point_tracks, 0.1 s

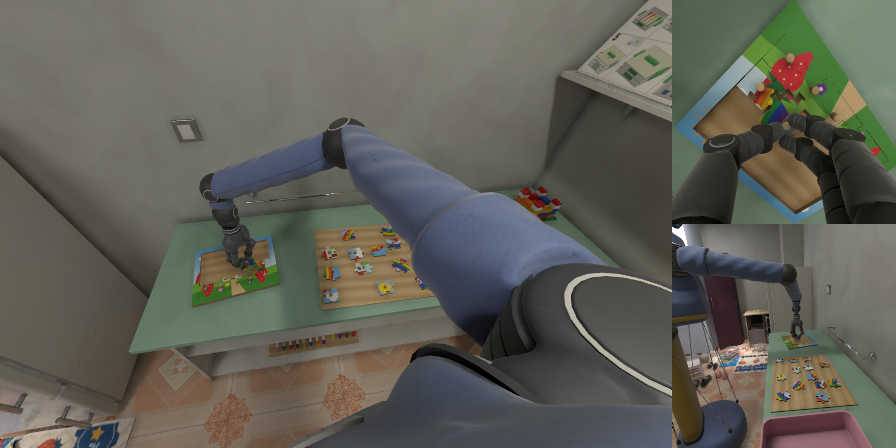R -363 143 1038, 0 69 72, -46 64 -62, 0, tips 0 -11 175, 15 14 177, -15 4 175. Base. Head -31 45. Camera 902, 0 -70 -71
0: (235.9, 239.3, 0.951)
1: (245.7, 256.9, 1.044)
2: (242.3, 260.5, 1.032)
3: (0.000, -0.011, 0.175)
4: (0.015, 0.014, 0.177)
5: (-0.015, 0.004, 0.175)
base: (0.000, 0.000, 0.000)
head: (-0.537, 0.786)

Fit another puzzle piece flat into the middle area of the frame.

0: (236.2, 239.7, 0.953)
1: (246.0, 257.3, 1.045)
2: (242.6, 260.9, 1.033)
3: (0.000, -0.006, 0.173)
4: (0.015, 0.004, 0.174)
5: (-0.015, 0.003, 0.174)
